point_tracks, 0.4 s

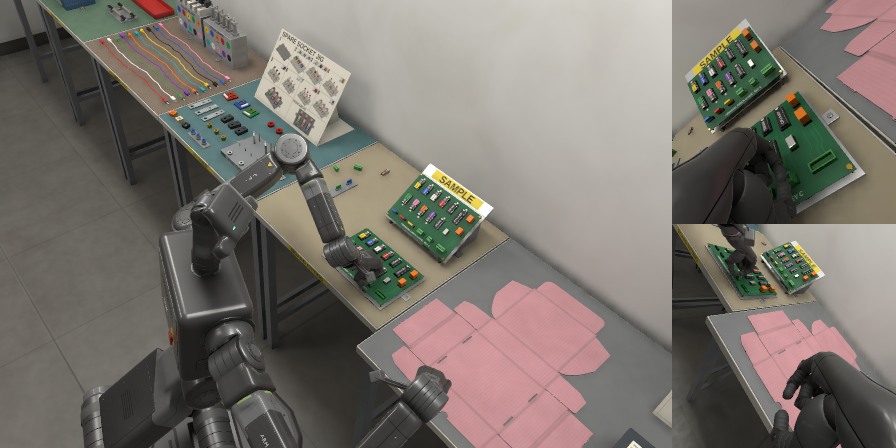R 187 397 1309, -5 71 71, 40 -63 66, 5, tips 18 32 107, 18 61 108, 7 44 75, -10 40 66, -21 39 59. L 95 172 1705, -2 71 71, -76 45 -48, 0, tips 17 -38 105, 20 -50 103, 7 -44 72, -10 -40 64, -21 -39 58. Base. Camera 1346, 5 -71 -70
0: (426.0, 370.4, 1.224)
1: (415.9, 402.9, 1.301)
2: (419.4, 393.7, 1.317)
3: (0.018, 0.032, 0.107)
4: (0.018, 0.061, 0.108)
5: (0.007, 0.044, 0.075)
6: (-0.010, 0.040, 0.066)
7: (-0.021, 0.039, 0.059)
10: (370.1, 254.3, 1.620)
11: (364.8, 283.2, 1.700)
12: (369.8, 279.8, 1.709)
13: (0.017, -0.038, 0.105)
14: (0.020, -0.050, 0.103)
15: (0.007, -0.044, 0.072)
16: (-0.010, -0.040, 0.064)
17: (-0.021, -0.039, 0.058)
base: (0.000, 0.000, 0.000)

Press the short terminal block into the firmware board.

0: (426.5, 370.4, 1.224)
1: (416.3, 403.1, 1.301)
2: (419.8, 393.6, 1.318)
3: (0.018, 0.032, 0.106)
5: (0.006, 0.043, 0.075)
6: (-0.010, 0.040, 0.067)
10: (370.0, 255.6, 1.622)
11: (363.8, 284.3, 1.702)
12: (368.7, 281.1, 1.712)
13: (0.018, -0.044, 0.103)
14: (0.020, -0.048, 0.105)
15: (0.007, -0.044, 0.069)
16: (-0.010, -0.040, 0.061)
17: (-0.021, -0.040, 0.055)
